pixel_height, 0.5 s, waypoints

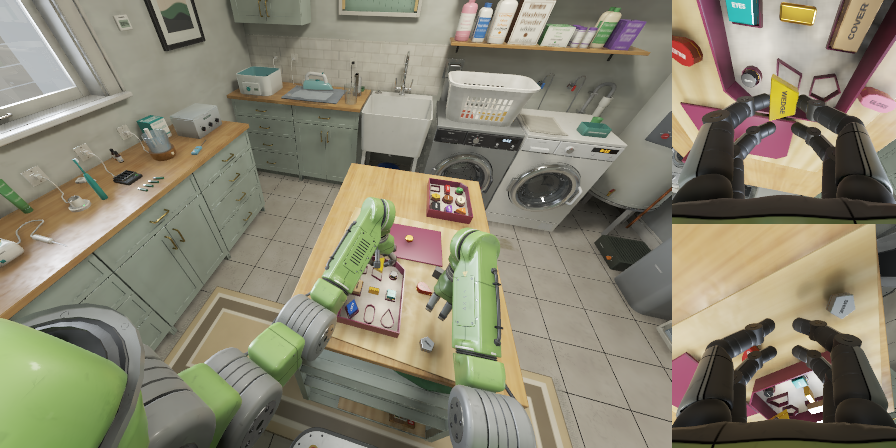R 298 661 346, 0 100 -1, -67 0 -74, 18, tips 18 -17 146, 18 17 146, -18 17 146, -18 -17 146. L 145 661 515, 16 97 20, -98 13 18, 27, tips 18 20 147, 18 -22 147, -18 -17 146, -18 17 146. Base. Head 15 45. Camera 748, 0 70 72, 100 0 0

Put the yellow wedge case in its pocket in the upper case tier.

R439305088500500500501t500500500i500500500m500499500r500500500 L378258083501500500485t500495498i500509497m500503499r500497499 B500500500 E499499
